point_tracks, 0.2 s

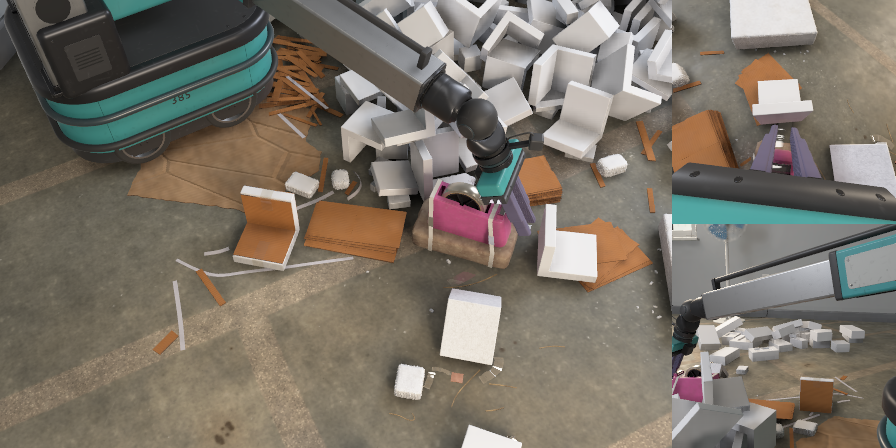R 373 -1 1457, 46 69 56, -41 73 -55, 23. Camera 1257, -6 -63 -78
0: (504.1, 178.6, 1.390)
1: (527.5, 214.6, 1.469)
2: (521.6, 230.6, 1.445)

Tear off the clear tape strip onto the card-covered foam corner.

0: (504.9, 174.0, 1.380)
1: (526.8, 214.7, 1.453)
2: (524.1, 222.1, 1.442)
